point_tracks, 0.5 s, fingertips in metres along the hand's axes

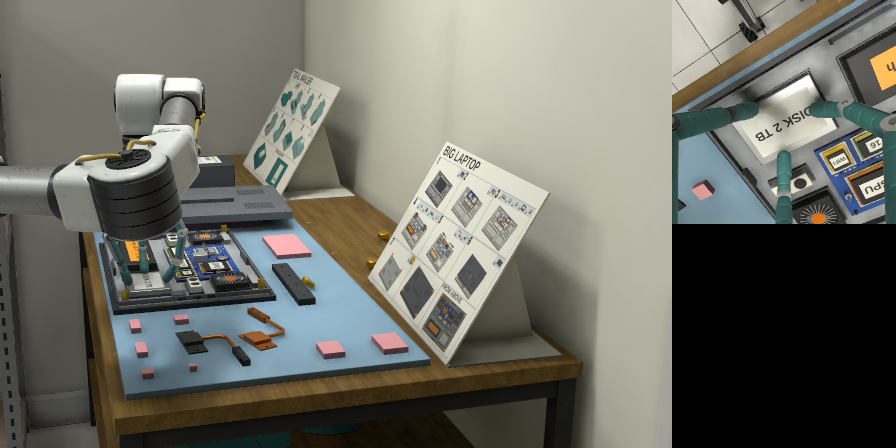R -315 82 1590, -1 96 26, 68 -18 71, 56, tips 0 -35 200, 30 17 200, -29 17 200. Base. Camera 553, 1 -96 -27
0: (142.8, 202.4, 1.559)
1: (126.3, 277.6, 1.563)
2: (164.2, 267.6, 1.617)
3 thumb: (0.000, -0.035, 0.200)
4 index: (0.030, 0.017, 0.200)
5 middle: (-0.029, 0.017, 0.200)
base: (0.000, 0.000, 0.000)

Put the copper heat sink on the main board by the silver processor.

0: (142.0, 182.6, 1.550)
1: (125.8, 258.1, 1.555)
2: (163.0, 249.0, 1.608)
3 thumb: (0.000, -0.033, 0.200)
4 index: (0.029, 0.017, 0.200)
5 middle: (-0.030, 0.017, 0.200)
